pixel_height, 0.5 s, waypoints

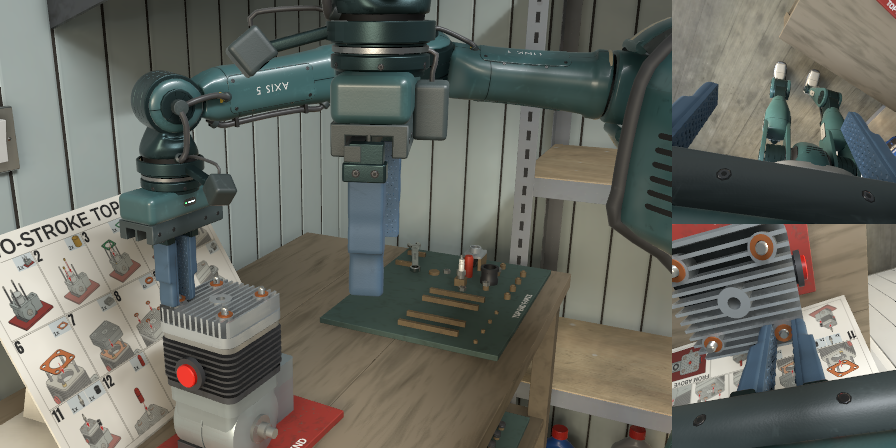R -177 299 725, -2 100 0, -50 -1 -87, 15. L 28 157 465, 0 100 0, 17 0 99, 110. Base. Camera 516, 0 29 96, 100 0 0

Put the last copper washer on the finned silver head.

R177292215499500499515 B500500500
